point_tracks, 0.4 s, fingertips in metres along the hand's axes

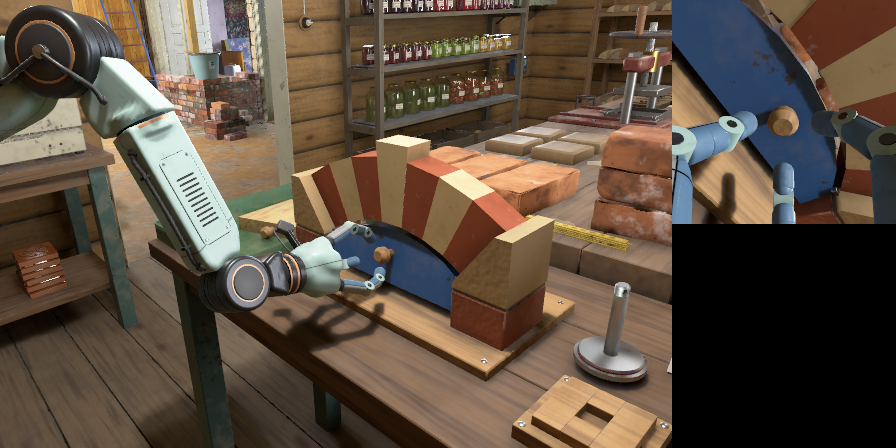R 49 57 852, 74 -10 67, 63 -27 -73, 48, tips 0 -32 146, 28 16 147, -28 16 147. Base. Camera 454, -4 -93 -37
0: (309.0, 268.5, 0.772)
1: (351.5, 261.5, 0.877)
2: (378.9, 252.4, 0.827)
3 thumb: (0.000, -0.032, 0.146)
4 index: (0.028, 0.016, 0.147)
5 middle: (-0.028, 0.016, 0.147)
base: (0.000, 0.000, 0.000)

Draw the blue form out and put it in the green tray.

0: (325.2, 264.6, 0.795)
1: (369.6, 257.2, 0.891)
2: (387.5, 251.5, 0.858)
3 thumb: (0.000, -0.021, 0.144)
4 index: (0.014, 0.008, 0.142)
5 middle: (-0.014, 0.008, 0.142)
